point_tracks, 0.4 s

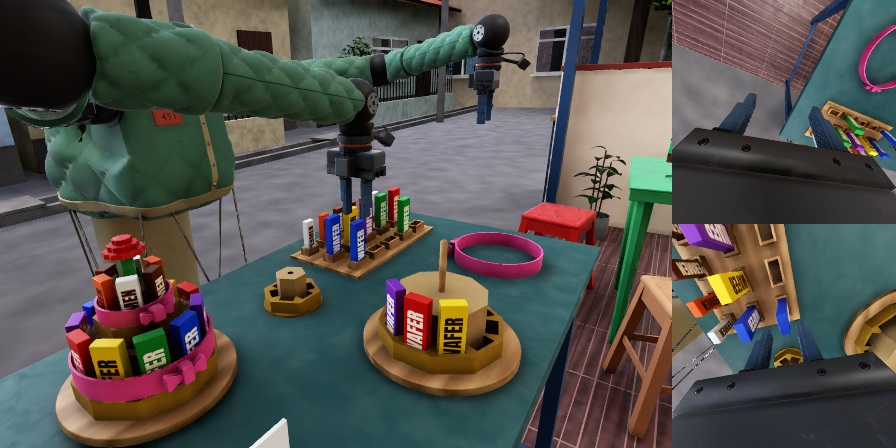R 41 -28 832, 3 94 34, 78 19 -60, 34. L 399 -286 1108, 4 94 34, -48 32 -82, 74. Base. Camera 391, -4 -94 -34
0: (354.4, 149.7, 0.792)
1: (344.8, 206.8, 0.848)
2: (366.5, 211.3, 0.816)
10: (487.0, 69.1, 1.067)
11: (479.7, 118.6, 1.069)
12: (486.1, 114.9, 1.146)
base: (0.000, 0.000, 0.000)

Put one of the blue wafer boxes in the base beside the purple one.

0: (354.7, 152.8, 0.794)
1: (345.1, 209.6, 0.851)
2: (366.7, 214.1, 0.819)
10: (486.9, 69.1, 1.067)
11: (479.6, 118.6, 1.070)
12: (486.0, 114.9, 1.147)
